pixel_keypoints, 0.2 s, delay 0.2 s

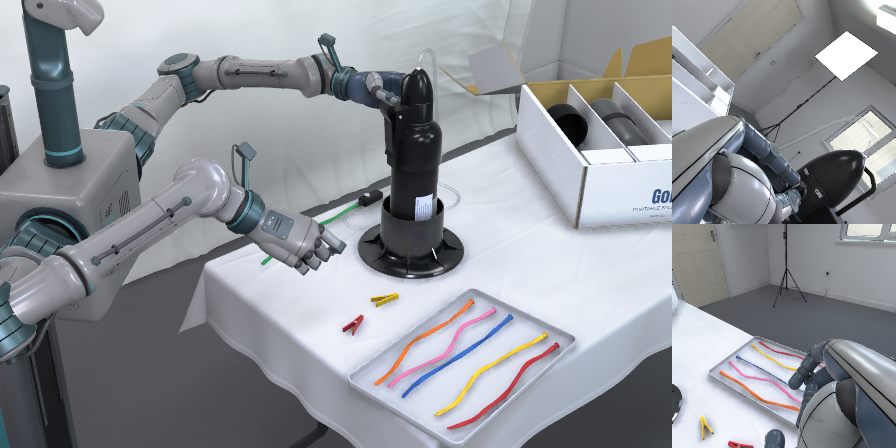R -31 39 1475, 29 39 87, 88 26 -41, 23, tips 17 19 106, 17 78 106, 6 37 87, -9 32 79, -18 32 70. L 120 -222 1729, 31 49 -81, -95 16 -27, 2, tips 14 -40 122, 23 -55 121, 7 -59 124, -8 -29 64, -17 -31 56. Camera 1007, 1 -85 -52

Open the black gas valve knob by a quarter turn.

R452490500464530500492542499t500500500i500500500m500500500r500499499l500500501 L542270497561315500569310498t503481491i499507497m499514493r500500499l501500501
